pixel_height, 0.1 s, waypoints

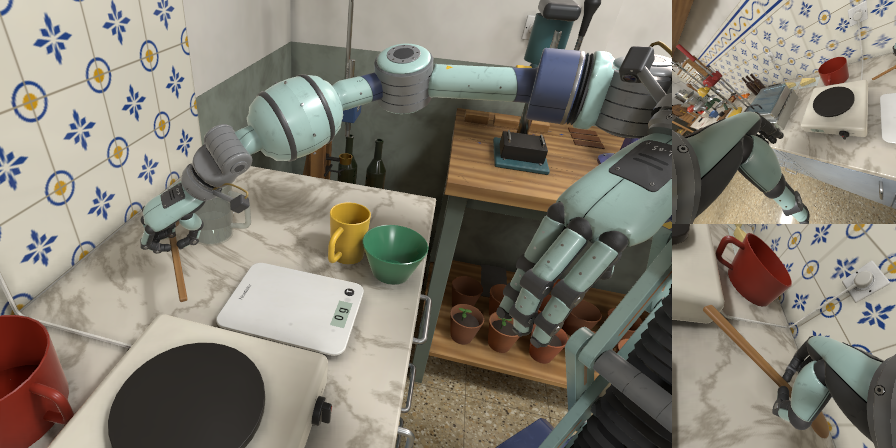R -265 493 624, -12 96 25, -91 0 -41, 2, tips 18 33 106, 18 57 108, 6 44 66, -10 41 59. L 203 247 279, 0 100 0, 87 0 50, 96, tips 15 12 123, 21 -106 124, 4 -106 125, -13 -107 122. Camera 567, 3 56 83, 100 -5 0

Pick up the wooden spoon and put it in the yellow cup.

R169239102500499500498t500501499i501496498m500500500r500500500 L563287320500500500500
